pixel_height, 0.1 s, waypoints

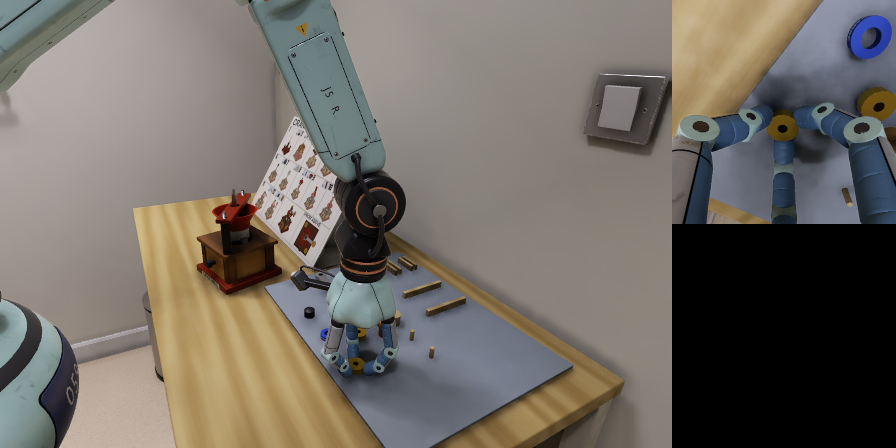R 40 406 455, -1 100 0, 78 1 63, 19, tips 0 -18 146, 15 9 146, -15 9 146. Base. Camera 428, 1 39 92, 100 -3 0

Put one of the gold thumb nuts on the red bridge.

R355361023501500499485t500512495i485491491m516491491 B500500500
